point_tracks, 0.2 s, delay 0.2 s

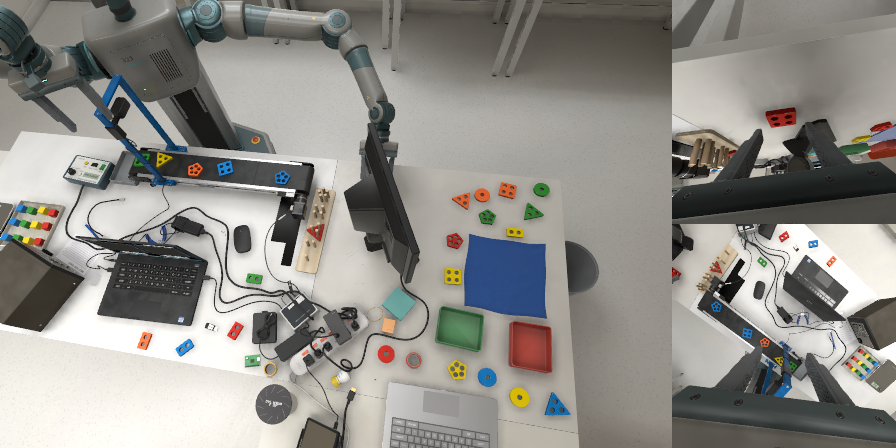R -607 -257 969, 9 41 91, -93 36 -7, 80. L 140 -125 1396, -5 95 31, 98 10 -15, 78. Base. Camera 1265, -9 -41 -91
0: (52.6, 82.9, 0.860)
1: (108.2, 111.8, 0.973)
2: (68.7, 125.4, 0.966)
10: (377.3, 153.7, 1.358)
11: (388.3, 188.9, 1.388)
12: (360.7, 186.4, 1.403)
base: (0.000, 0.000, 0.000)

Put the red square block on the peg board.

0: (52.4, 82.8, 0.860)
1: (108.1, 111.7, 0.973)
2: (68.6, 125.4, 0.966)
10: (377.2, 157.4, 1.378)
11: (387.9, 192.1, 1.408)
12: (360.8, 189.5, 1.423)
